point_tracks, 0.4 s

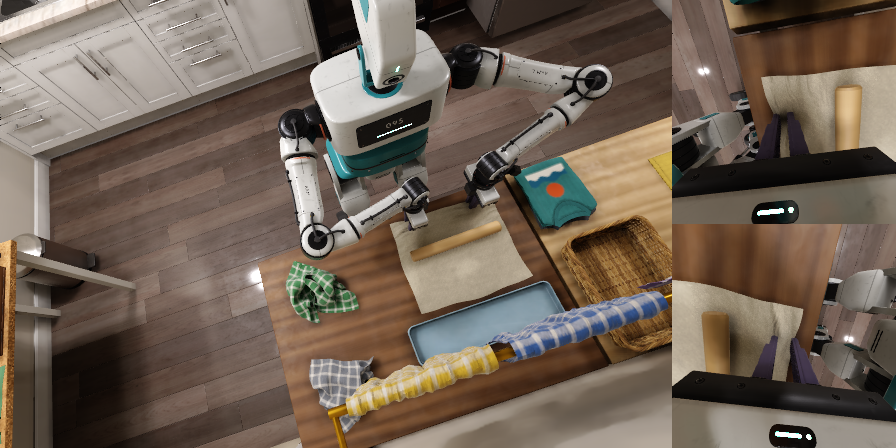R 250 -3 1213, 14 34 93, -31 -88 36, 24. L 455 -71 1207, 14 34 93, 30 88 -36, 13. Base. Camera 1976, -14 -34 -93
0: (411.0, 209.1, 1.102)
1: (411.5, 228.0, 1.205)
2: (406.6, 216.6, 1.221)
10: (478.5, 186.7, 1.096)
11: (472.3, 206.2, 1.202)
12: (468.0, 197.8, 1.213)
base: (0.000, 0.000, 0.000)

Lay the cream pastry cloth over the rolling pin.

0: (412.0, 210.8, 1.100)
1: (411.5, 228.3, 1.206)
2: (407.8, 219.6, 1.218)
10: (479.2, 188.2, 1.095)
11: (472.3, 206.4, 1.202)
12: (469.3, 200.5, 1.211)
